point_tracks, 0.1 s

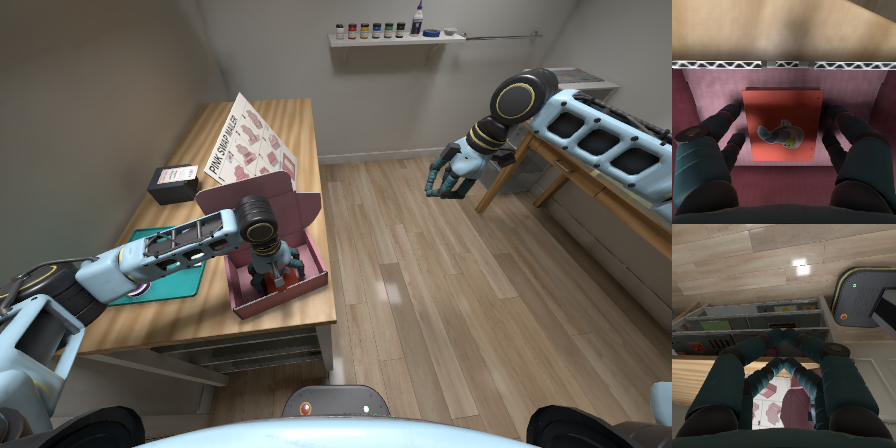R 235 -76 518, -20 52 83, 0 85 -53, 0, tips 19 -7 130, 19 6 131, -19 6 130, -19 -7 130. L -146 133 579, 0 64 77, -91 31 -27, 91, tips 19 54 131, 19 -53 131, -19 -53 131, -19 53 131. Base. Head 0 50. Camera 549, 0 -64 -77
0: (473.7, 149.1, 0.419)
1: (435.3, 186.8, 0.524)
2: (437.4, 193.5, 0.513)
3: (0.019, -0.007, 0.130)
4: (0.019, 0.006, 0.131)
5: (-0.019, 0.006, 0.130)
6: (-0.019, -0.007, 0.130)
10: (268.0, 248.8, 0.487)
11: (257.0, 282.8, 0.564)
12: (299.0, 266.7, 0.593)
13: (0.019, 0.054, 0.131)
14: (0.019, -0.053, 0.131)
15: (-0.019, -0.053, 0.131)
16: (-0.019, 0.053, 0.131)
base: (0.000, 0.000, 0.000)
head: (-0.001, 0.871)

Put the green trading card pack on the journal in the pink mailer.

0: (473.7, 149.1, 0.418)
1: (435.4, 186.8, 0.523)
2: (437.4, 193.5, 0.513)
3: (0.019, -0.006, 0.129)
4: (0.019, 0.003, 0.129)
5: (-0.019, 0.003, 0.129)
6: (-0.019, -0.004, 0.129)
10: (261.7, 239.8, 0.456)
11: (248.5, 278.1, 0.532)
12: (297.8, 259.5, 0.564)
13: (0.019, 0.060, 0.131)
14: (0.019, -0.059, 0.131)
15: (-0.019, -0.059, 0.131)
16: (-0.019, 0.059, 0.131)
